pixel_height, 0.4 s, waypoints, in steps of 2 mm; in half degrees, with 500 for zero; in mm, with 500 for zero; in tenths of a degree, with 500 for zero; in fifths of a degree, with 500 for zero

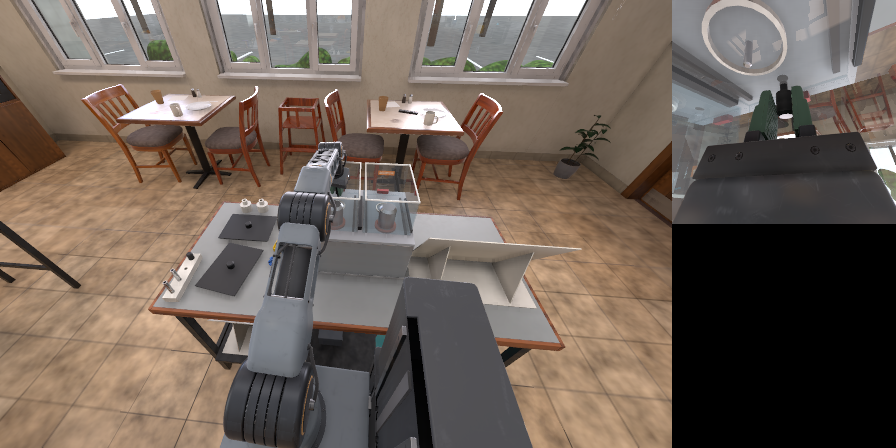R 5 538 771, 11 94 32, -94 -1 35, 20. Base. Head -83 43. Camera 1529, 0 68 73, 100 0 0

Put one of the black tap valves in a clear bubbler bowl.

R336191489500500500480 B500500500
